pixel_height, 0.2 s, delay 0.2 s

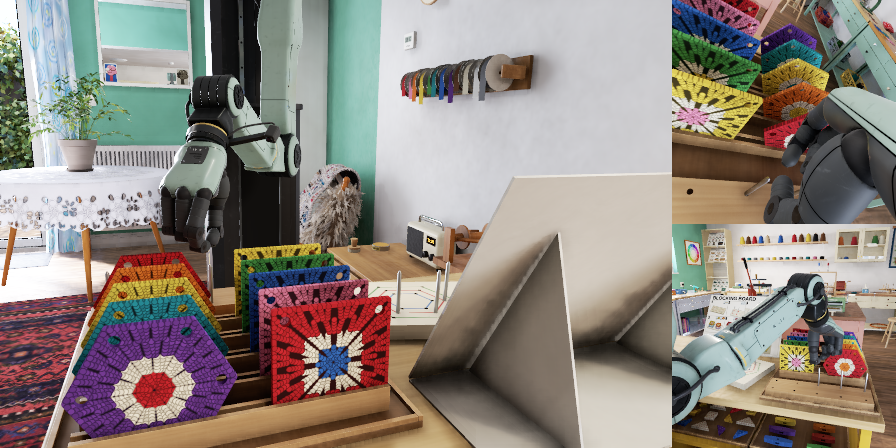R -193 191 702, 0 100 0, -11 0 -99, 4, tips 22 40 129, 24 73 130, 8 52 90, -13 48 80. Camera 304, 0 20 98, 100 -2 0

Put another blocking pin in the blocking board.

R206258100500500500500t500500500i500500500m500500500r500500500
